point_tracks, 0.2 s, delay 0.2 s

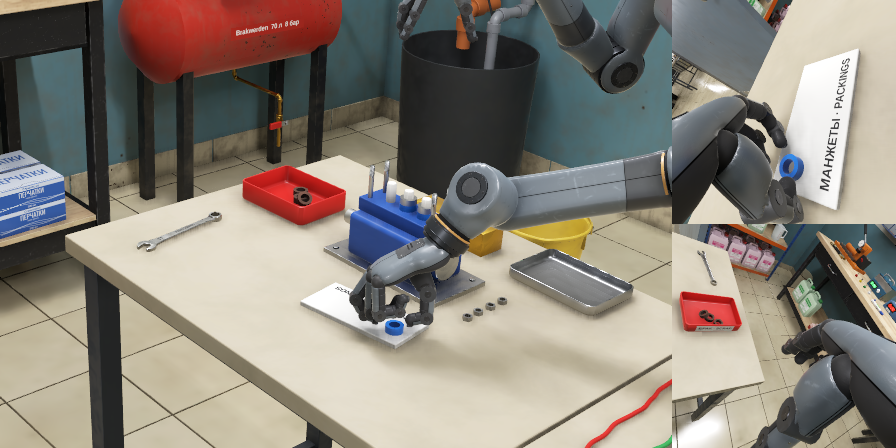R 179 -335 1960, -5 90 43, -100 -6 0, 96, tips 17 -13 122, 29 106 123, 6 107 125, -18 107 121. L 77 139 1519, -4 95 30, 100 1 9, 18, tips 17 -22 108, 26 -71 109, 6 -44 75, -13 -40 66. Base. Camera 787, 5 -90 -43
0: (443.7, -36.9, 1.908)
1: (470.2, 33.8, 1.959)
2: (404.0, 29.8, 1.960)
3: (0.017, -0.013, 0.122)
4: (0.029, 0.106, 0.123)
5: (0.006, 0.107, 0.125)
6: (-0.018, 0.107, 0.121)
10: (396.8, 241.6, 1.483)
11: (405.7, 325.6, 1.521)
12: (377.6, 325.4, 1.518)
13: (0.017, -0.022, 0.108)
14: (0.026, -0.071, 0.109)
15: (0.006, -0.044, 0.075)
16: (-0.013, -0.040, 0.066)
base: (0.000, 0.000, 0.000)

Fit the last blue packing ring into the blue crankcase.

0: (443.6, -36.9, 1.908)
1: (470.2, 33.8, 1.960)
2: (404.0, 29.8, 1.960)
10: (396.2, 247.9, 1.488)
11: (405.0, 331.5, 1.526)
12: (377.1, 331.3, 1.522)
13: (0.017, -0.023, 0.108)
15: (0.006, -0.044, 0.074)
